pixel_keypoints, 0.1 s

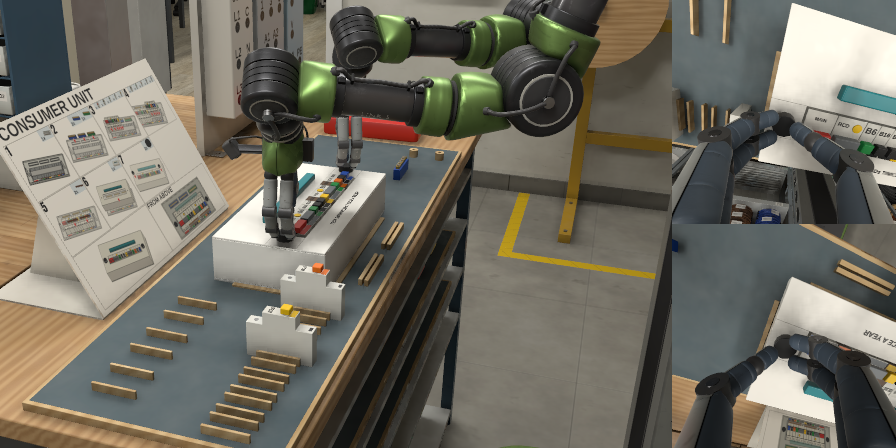R 17 -117 1498, -2 91 41, 15 41 -90, 10, tips 0 -15 145, 12 14 147, -12 11 144. L -74 1 1241, -1 91 41, 16 -41 90, 11, tips 0 15 145, 12 -14 147, -12 -14 147. Base. Camera 1509, 1 -91 -41

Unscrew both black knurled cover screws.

R510304502502399501516407504t500500500i500500499m500503502 L447386501443496502453510501t500500501i500500500 B500500500
